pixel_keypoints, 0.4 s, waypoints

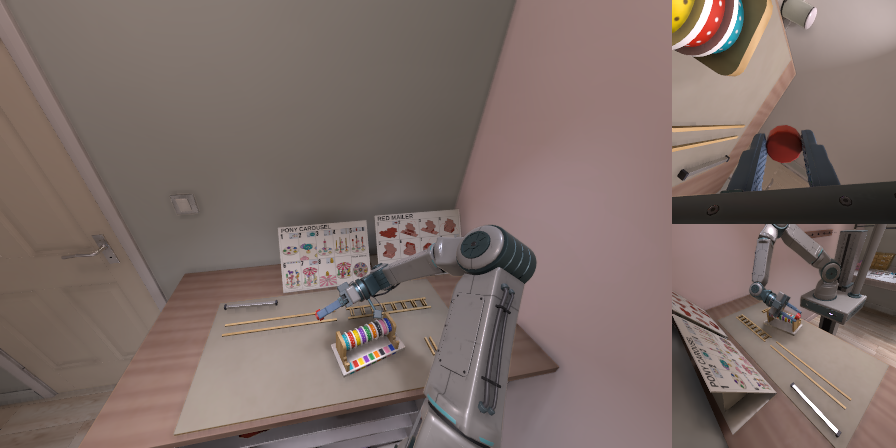R -42 273 681, -87 47 -17, -1 -36 -93, 32. Base. Camera 740, 0 -87 -50

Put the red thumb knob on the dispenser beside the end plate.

R565593546531613507535604533 B500500500
